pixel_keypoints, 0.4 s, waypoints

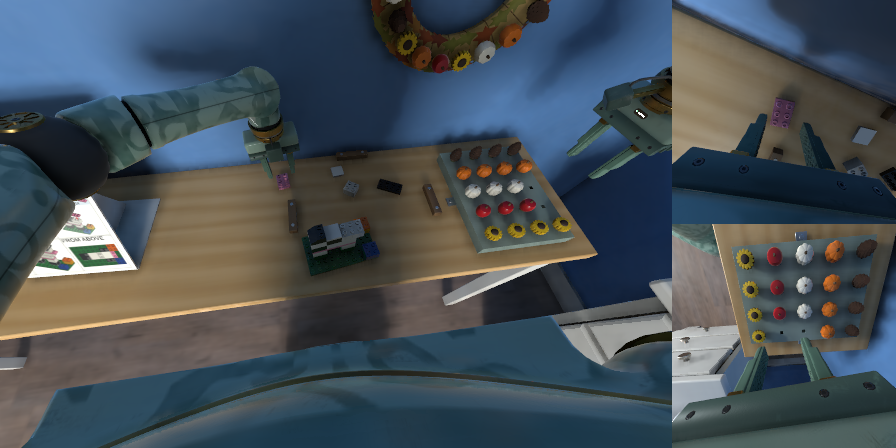R 474 -120 456, 0 47 88, -29 -85 45, 47. L -141 -137 618, 1 47 88, 96 -26 13, 47. Base. Camera 529, 0 -47 -88

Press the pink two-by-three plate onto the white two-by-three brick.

L436387552458433543433441544 B500500500
